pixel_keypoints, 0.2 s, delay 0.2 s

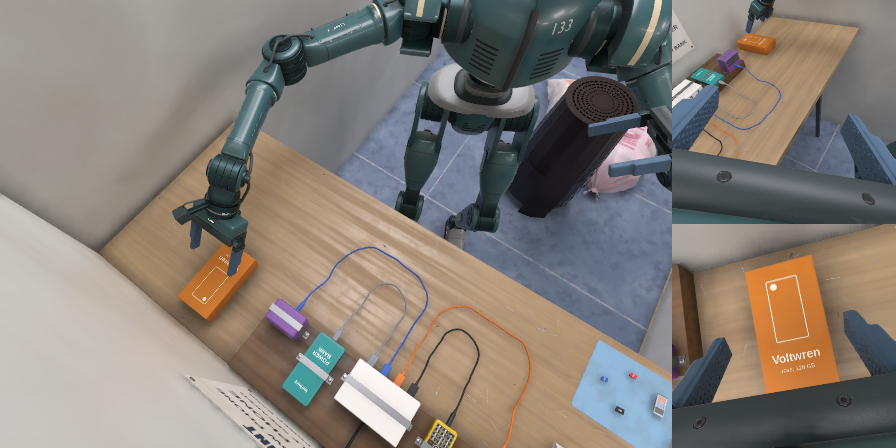R -266 70 835, -30 79 53, -81 -50 30, 101. L 446 -125 634, -91 14 39, 19 -69 70, 110. Base. Camera 891, -4 -44 -90

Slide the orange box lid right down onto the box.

R383460463397553467356509467 L856360500 B500500500
